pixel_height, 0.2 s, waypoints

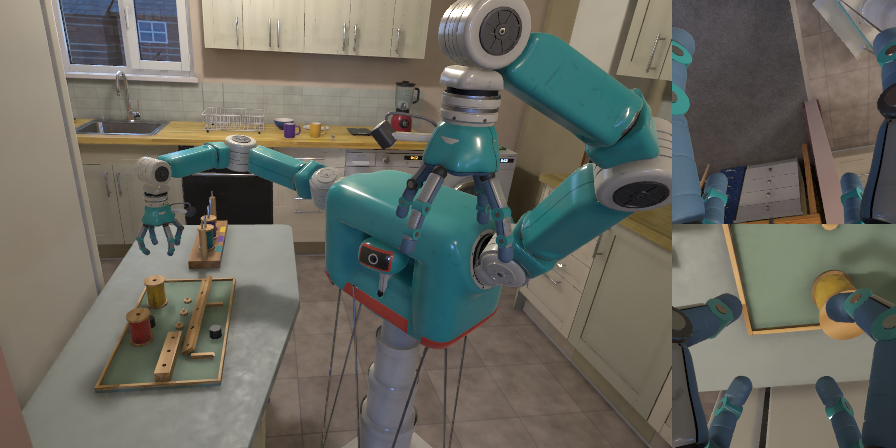R -451 547 1060, 0 100 1, -68 1 -73, 71, tips 0 -42 123, 42 0 123, 0 42 123, -42 0 123. L 144 199 463, 0 100 0, -64 0 77, 126, tips 0 73 123, 73 0 123, 0 -73 123, -73 0 123. Base. Camera 703, 2 39 92, 100 -5 0

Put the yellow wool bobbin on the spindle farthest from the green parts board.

R154259135499499500501t500500500i500500500m500500500r500500500 L448228504 B500500500
